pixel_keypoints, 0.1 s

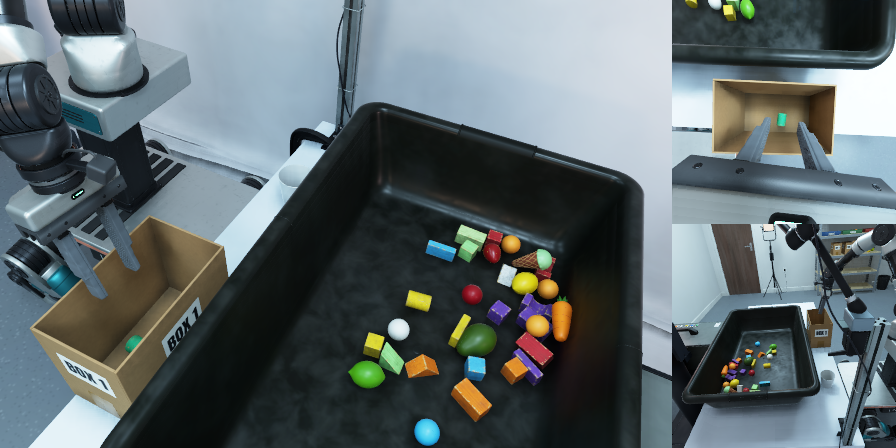R -318 73 725, 12 76 63, -51 59 -62, 49. Camera 1376, 6 -69 -72

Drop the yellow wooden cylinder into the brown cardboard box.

R241460480
